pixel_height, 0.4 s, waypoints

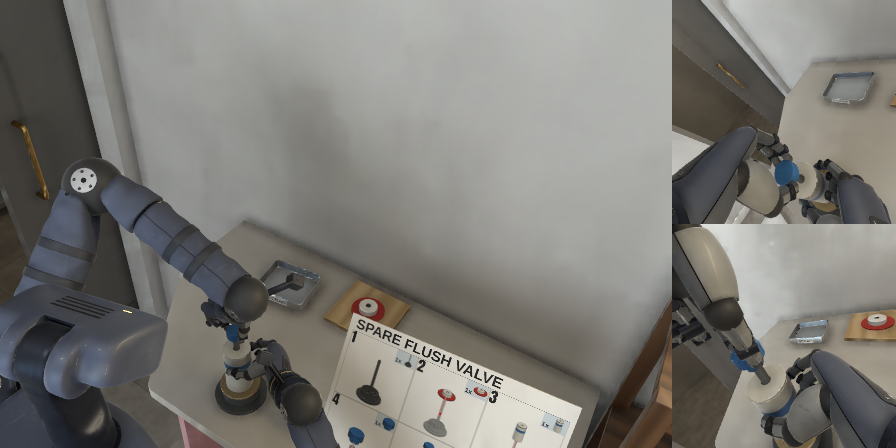R -153 967 747, -80 52 29, 33 -1 94, 31, tips 22 15 124, 15 78 125, 6 45 63, -10 43 56, -22 41 51. L -158 876 747, 0 100 1, 53 0 -85, 24, tips 17 -29 123, 24 -67 124, 5 -69 124, -10 -43 56, -22 -42 51. Base. Camera 1078, 3 63 78, 100 -4 0

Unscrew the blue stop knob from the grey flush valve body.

R240360111498500499486t497535491i504464489m500500500r500500500l500500500 L235329204499458500502t500502500i500499500m501498500r500500500l501501501 B500500500
